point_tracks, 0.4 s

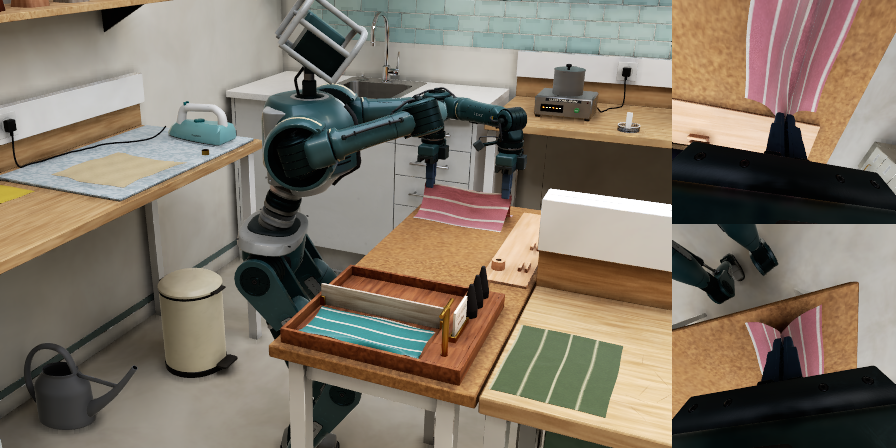R 271 -118 2162, 0 93 36, 45 -32 84, 2. L 468 -83 2070, 1 93 36, 45 -33 83, 2. Base. Camera 1642, 0 -93 -36
0: (431.5, 141.1, 2.119)
1: (428.3, 182.9, 2.153)
2: (430.9, 180.7, 2.172)
10: (508.7, 150.6, 2.027)
11: (506.3, 191.7, 2.079)
12: (504.2, 194.0, 2.061)
base: (0.000, 0.000, 0.000)

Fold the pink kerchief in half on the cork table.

0: (432.3, 125.0, 2.103)
1: (428.9, 167.4, 2.135)
2: (431.8, 165.2, 2.156)
10: (510.2, 134.0, 2.010)
11: (507.8, 175.7, 2.063)
12: (505.5, 178.2, 2.043)
